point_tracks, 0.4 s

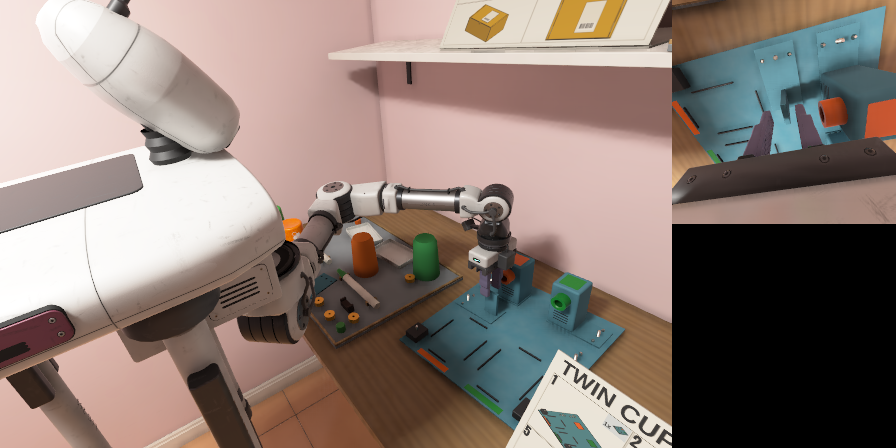R 367 149 905, 15 87 48, 81 -38 44, 30. Base. Camera 1508, -15 -87 -48
0: (492.2, 243.4, 0.848)
1: (483.0, 290.9, 0.894)
2: (496.4, 281.2, 0.916)
base: (0.000, 0.000, 0.000)

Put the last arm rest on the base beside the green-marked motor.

0: (467.8, 219.4, 0.853)
1: (460.4, 269.0, 0.894)
2: (471.5, 259.3, 0.922)
